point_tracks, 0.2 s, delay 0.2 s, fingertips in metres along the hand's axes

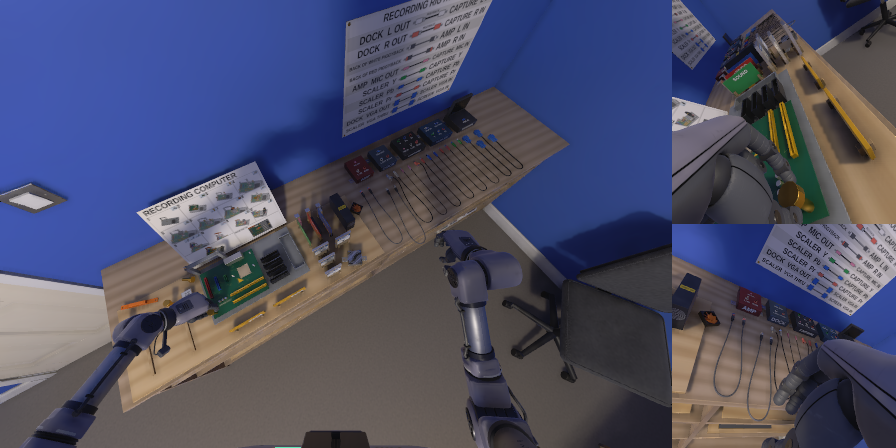R 331 85 707, 0 41 91, -1 -91 41, 32, tips 15 23 124, 23 70 125, 5 70 126, -13 70 122, -33 70 109. L -447 311 796, -2 41 91, -76 59 -28, 8, tips 14 -31 124, 22 -64 126, 5 -45 63, -12 -42 56, -27 -39 52. Base. Head 0 66. Camera 926, 0 -41 -91
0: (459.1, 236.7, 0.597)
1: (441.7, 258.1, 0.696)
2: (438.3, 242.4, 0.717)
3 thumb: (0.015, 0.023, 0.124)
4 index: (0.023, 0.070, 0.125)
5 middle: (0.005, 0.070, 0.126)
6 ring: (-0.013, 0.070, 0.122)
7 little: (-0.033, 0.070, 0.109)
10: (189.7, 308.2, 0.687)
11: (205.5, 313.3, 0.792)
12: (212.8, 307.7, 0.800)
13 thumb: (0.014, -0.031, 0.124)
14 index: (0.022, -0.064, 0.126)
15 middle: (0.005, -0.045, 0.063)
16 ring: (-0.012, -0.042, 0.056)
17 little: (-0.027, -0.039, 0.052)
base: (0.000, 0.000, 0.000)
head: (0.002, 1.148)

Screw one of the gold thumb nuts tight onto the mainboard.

0: (459.4, 236.7, 0.597)
1: (441.9, 258.1, 0.696)
2: (438.5, 242.3, 0.717)
5 middle: (0.005, 0.071, 0.125)
10: (190.1, 307.5, 0.686)
11: (207.1, 310.1, 0.795)
12: (212.7, 310.0, 0.796)
13 thumb: (0.015, -0.035, 0.123)
14 index: (0.022, -0.061, 0.125)
17 little: (-0.027, -0.040, 0.051)
